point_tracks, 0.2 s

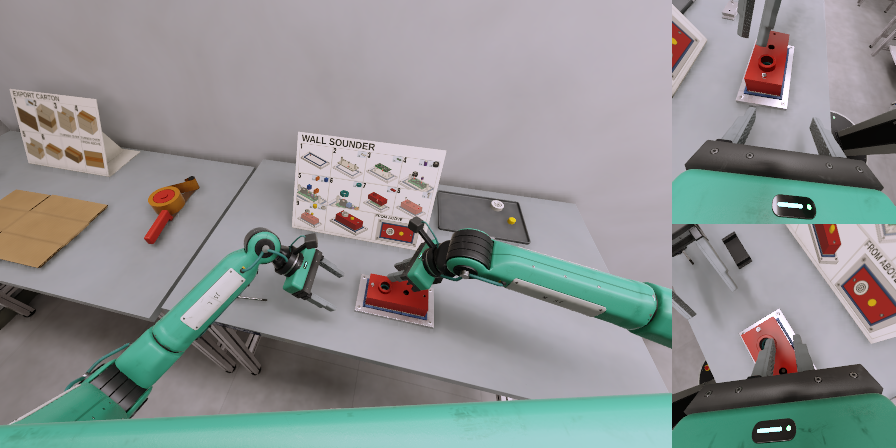R 150 119 672, -45 31 84, 57 -62 54, 27. L -4 160 660, 74 55 38, -22 74 -64, 81. Base. Head -2 49. Camera 684, 0 -66 -75
0: (431.9, 261.7, 0.571)
1: (391.2, 277.8, 0.659)
2: (399.8, 264.4, 0.684)
10: (293.9, 264.2, 0.615)
11: (328.5, 307.8, 0.628)
12: (337.9, 270.8, 0.692)
base: (0.000, 0.000, 0.000)
head: (-0.040, 0.849)

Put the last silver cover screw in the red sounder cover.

0: (452.8, 259.5, 0.576)
1: (410.1, 272.8, 0.669)
2: (419.9, 260.9, 0.692)
10: (294.1, 264.2, 0.615)
11: (328.6, 307.8, 0.629)
12: (338.0, 270.9, 0.693)
head: (-0.041, 0.849)
